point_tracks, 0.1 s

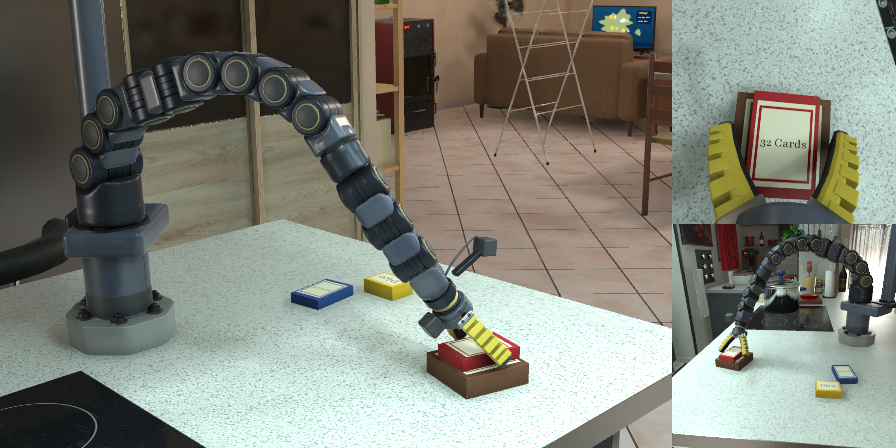R 196 164 1286, 57 68 46, 44 22 -87, 73. Camera 1455, -3 -96 -27
0: (433.5, 286.1, 1.231)
1: (460.5, 332.8, 1.327)
2: (499.4, 355.6, 1.246)

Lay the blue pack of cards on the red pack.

0: (433.5, 284.2, 1.230)
1: (460.6, 331.0, 1.326)
2: (499.3, 353.8, 1.245)
